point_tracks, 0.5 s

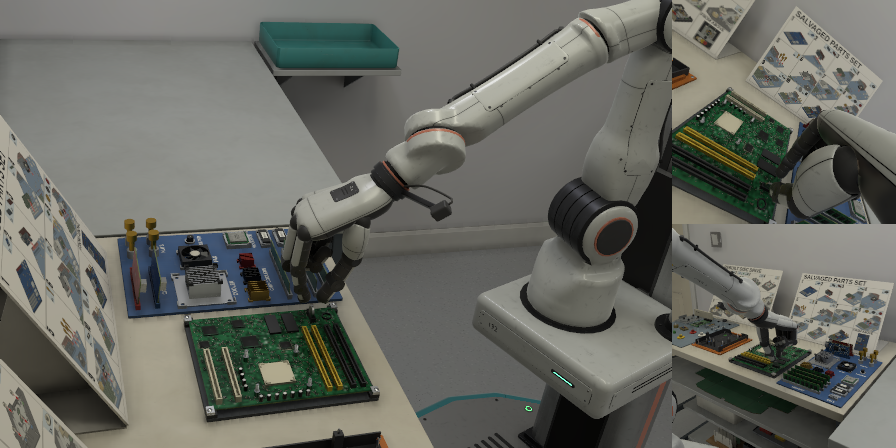R -33 103 1289, -22 86 45, -95 -8 -31, 0, tips 21 52 177, 23 82 178, 9 62 106, -14 57 94, -30 55 84. Base. Camera 791, 11 -86 -49
0: (330.6, 222.4, 1.234)
1: (320.0, 290.5, 1.292)
2: (307.5, 289.9, 1.286)
3: (0.021, 0.052, 0.177)
4: (0.023, 0.082, 0.178)
5: (0.009, 0.062, 0.106)
6: (-0.014, 0.057, 0.094)
7: (-0.030, 0.055, 0.084)
base: (0.000, 0.000, 0.000)

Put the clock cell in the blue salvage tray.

0: (329.9, 223.3, 1.235)
1: (319.6, 291.5, 1.292)
2: (307.1, 290.8, 1.286)
4: (0.022, 0.082, 0.178)
5: (0.008, 0.062, 0.105)
7: (-0.030, 0.056, 0.084)
